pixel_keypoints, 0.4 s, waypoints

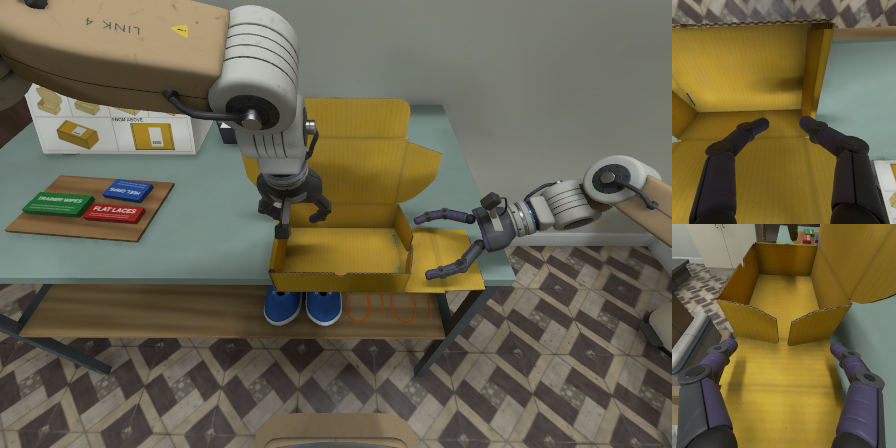R 175 41 580, -88 30 37, 1 -77 64, 110, tips 0 -63 146, 0 63 147. L -66 -12 536, 0 39 92, -100 0 0, 35, tips 0 26 146, 0 -25 147. Base. Head 0 50. Camera 516, 0 -64 -77

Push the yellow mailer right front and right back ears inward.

R655502502595570507583495496t500504500i500493500 L482440581469499554501499553t500499500i500500500 B500500499
